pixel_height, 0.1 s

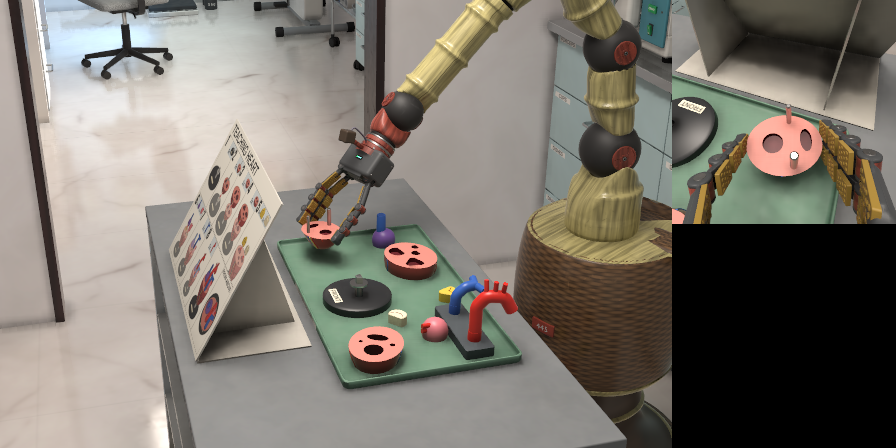R -31 801 1703, -56 70 -44, -62 0 79, 84. Base. Camera 870, 0 42 91, 100 1 0

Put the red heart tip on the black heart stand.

R330226089500510500492 B500500500
